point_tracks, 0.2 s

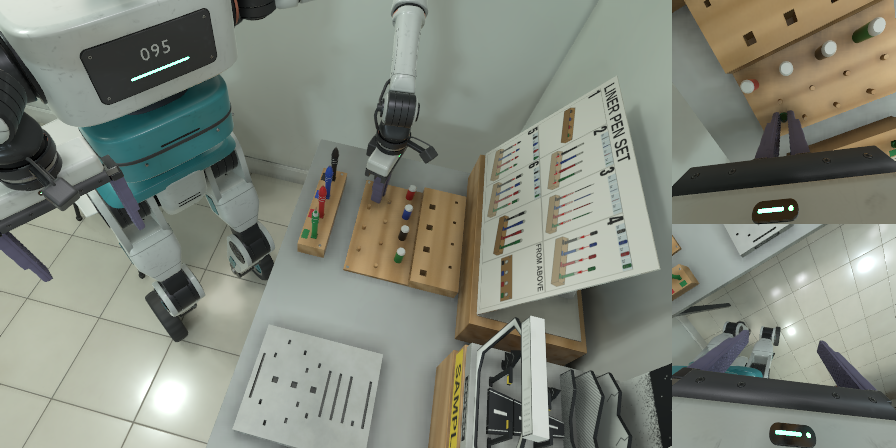R -357 30 619, -7 55 83, -75 52 -41, 128. L 102 -72 1013, -7 56 83, -48 71 -52, 14. Base. Camera 817, 7 -55 -83
0: (50.9, 193.0, 0.519)
1: (138.3, 217.4, 0.649)
2: (38.1, 271.8, 0.588)
10: (386.2, 158.8, 0.914)
11: (374.7, 197.7, 1.004)
12: (380.7, 188.3, 1.022)
base: (0.000, 0.000, 0.000)

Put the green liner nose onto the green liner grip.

10: (388.1, 151.5, 0.893)
11: (377.5, 190.0, 0.987)
12: (380.9, 184.3, 0.998)
